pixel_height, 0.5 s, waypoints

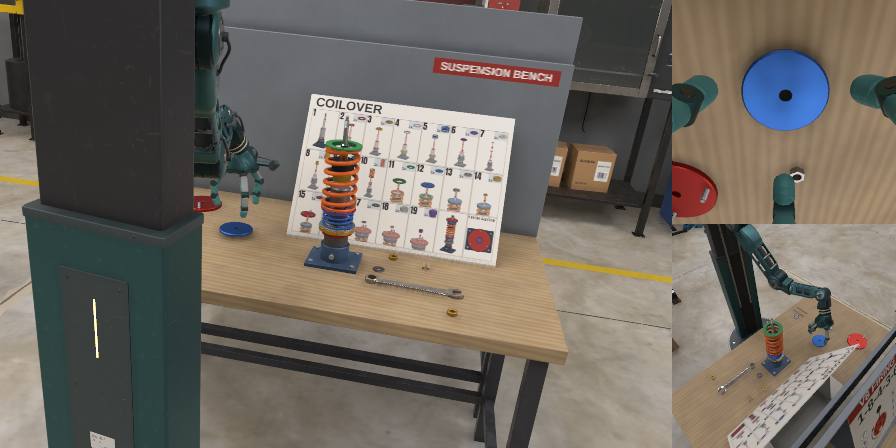R -205 608 1598, 0 100 -1, -65 -1 -76, 100, tips 0 -58 152, 51 29 153, -51 29 153. Base. Camera 692, 3 37 93, 100 -9 0

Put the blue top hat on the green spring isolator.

R237202085500500500501t500500500i501500500m499501500 B499500502
